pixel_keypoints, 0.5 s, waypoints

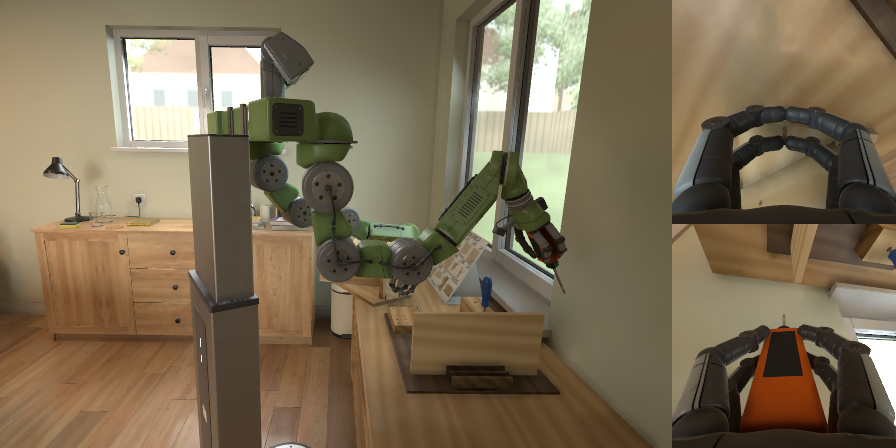R 524 72 968, 54 80 27, -17 -21 96, 29, tips 19 -22 145, 18 23 144, -18 26 146, -18 -25 146. L 275 285 1581, -3 97 23, -81 11 -58, 0, tips 18 8 130, 18 -5 130, -18 -7 130, -18 9 131. Base. Camera 1362, 1 -98 -20

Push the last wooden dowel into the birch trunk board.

R688483501712543508702538493t500535482i502451465m502450472r502550469 L568563501563605498568603503t500504501i500494501m500496500r500502500 B500500500
